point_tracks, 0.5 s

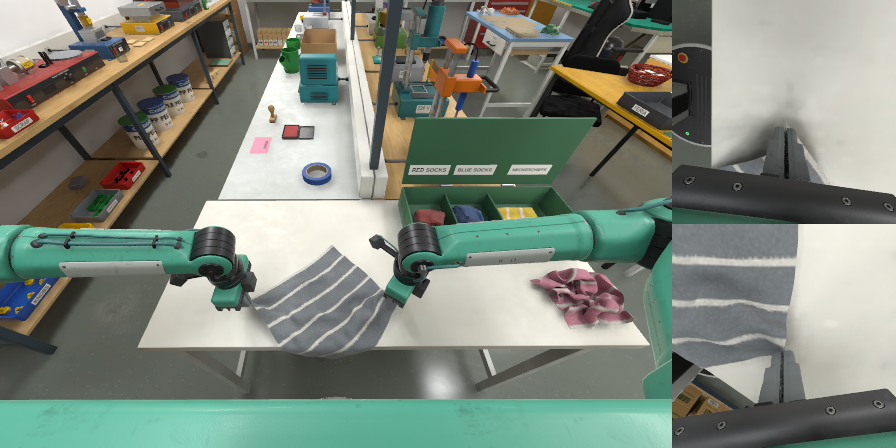R 152 180 627, 1 66 75, 59 -61 53, 1. L -220 186 622, 0 65 76, 0 -76 65, 2. Base. Head 0 49. Camera 633, 0 -66 -75
0: (407.6, 271.7, 0.537)
1: (395.3, 300.3, 0.621)
2: (399.3, 293.6, 0.633)
10: (228.4, 275.1, 0.532)
11: (245.1, 295.7, 0.629)
12: (243.1, 304.2, 0.615)
base: (0.000, 0.000, 0.000)
head: (-0.001, 0.849)

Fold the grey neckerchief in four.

0: (395.0, 257.2, 0.567)
1: (385.0, 286.6, 0.651)
2: (388.4, 279.7, 0.664)
10: (219.4, 279.8, 0.532)
11: (237.4, 300.0, 0.630)
12: (235.3, 307.9, 0.617)
